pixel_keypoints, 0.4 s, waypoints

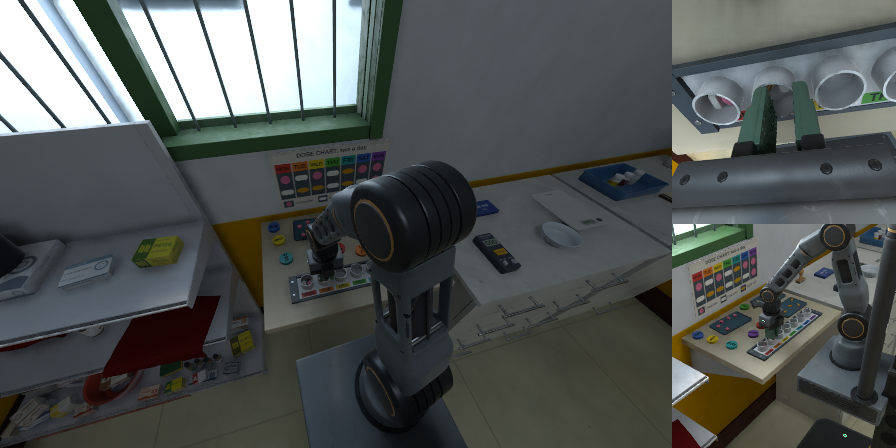R -31 153 693, 1 69 72, 97 -18 16, 18. Base. Camera 649, 0 -69 -72

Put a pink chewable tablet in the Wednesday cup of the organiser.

R486531493481569492496564495 B500500500
